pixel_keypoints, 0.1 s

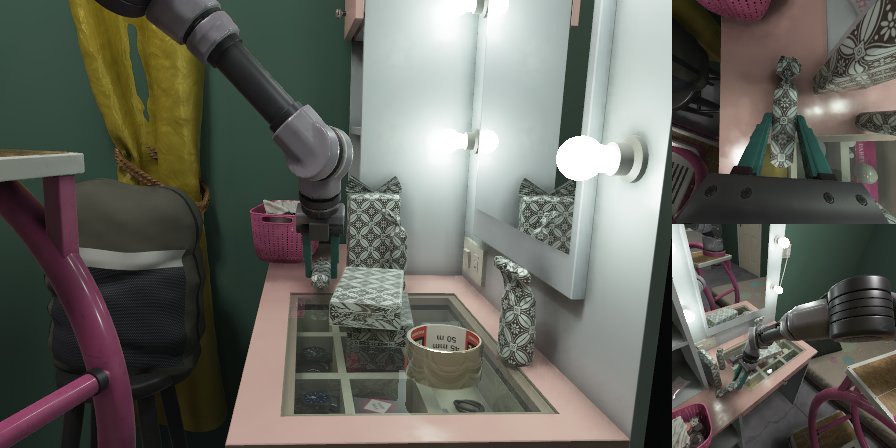R -27 86 1018, 0 81 58, 100 3 -4, 35. Camera 303, 2 -98 -18

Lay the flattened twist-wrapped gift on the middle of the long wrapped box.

R479465469467548471494550470
